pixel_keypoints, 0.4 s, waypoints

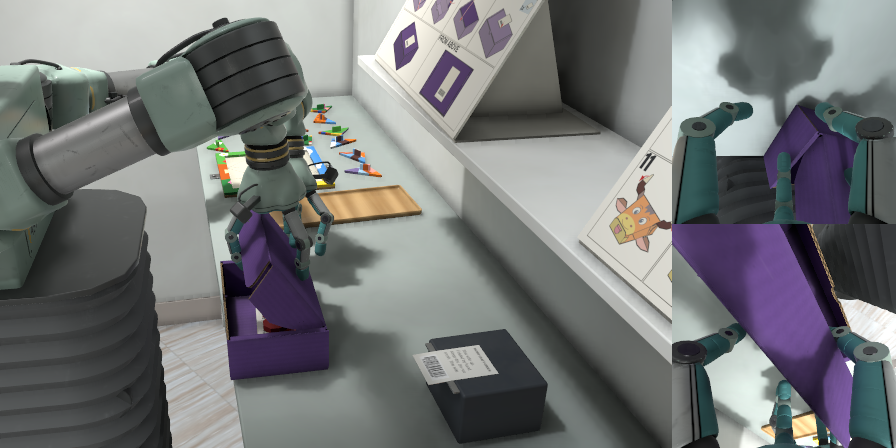R -83 49 1054, 7 89 45, -63 -31 72, 90, tips 0 -55 146, 42 26 147, -47 28 147. L -72 39 1200, 6 99 9, 93 -2 -37, 80, tips 0 48 147, 41 -24 147, -42 -24 147. Base. Camera 1386, 1 -90 -44

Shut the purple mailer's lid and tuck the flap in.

R425457507464582509424548508t500505500i500497500m501500500 L452426501485533499428534501t500500500i500500500m500500500 B500500500
